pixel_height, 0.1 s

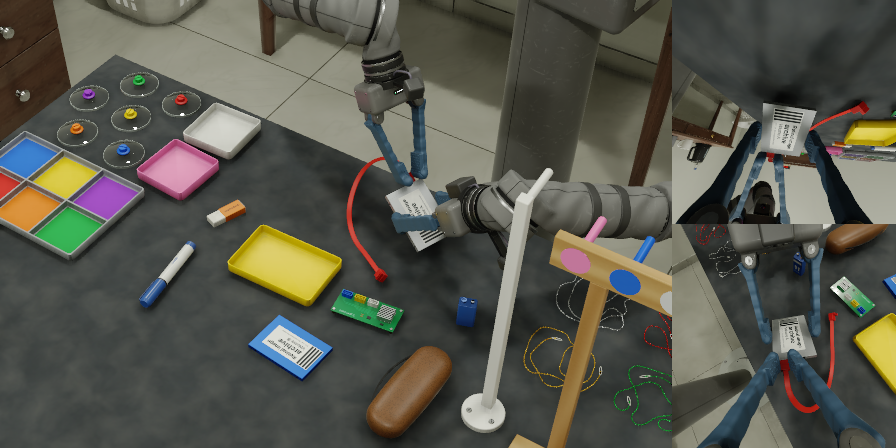R 122 1133 1231, 26 89 -37, -82 0 -58, 12. L 140 1164 1177, -43 66 62, -82 0 -57, 68. Camera 1229, 0 71 70, 100 0 0

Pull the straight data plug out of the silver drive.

R404163103501500500488 L424214063499500499490
